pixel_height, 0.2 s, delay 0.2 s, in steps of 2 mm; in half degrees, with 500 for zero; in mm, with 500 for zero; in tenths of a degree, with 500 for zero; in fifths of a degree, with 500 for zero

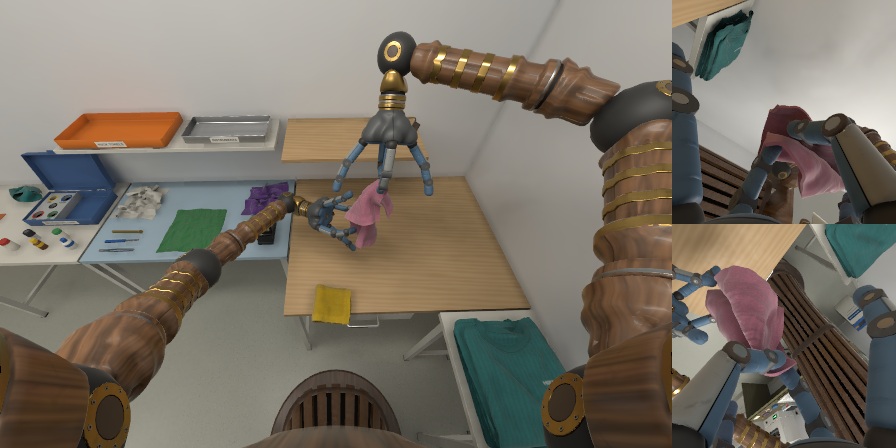R 118 440 453, -3 87 -50, -4 -50 -86, 0, tips 0 -10 174, 115 0 177, -6 9 173, -115 0 177. L 63 671 510, 87 -11 -47, 48 0 88, 17, tips 0 19 178, 140 0 163, 0 -17 176, -139 0 163. Base. Head 0 52. Camera 1729, 0 79 61, 100 0 0

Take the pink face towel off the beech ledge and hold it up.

R382187644500500500499t500516489i501500500m506474480r499500500 L354225529500500500484t500495498i504500497m500504498r496500496 B500500500 E500500
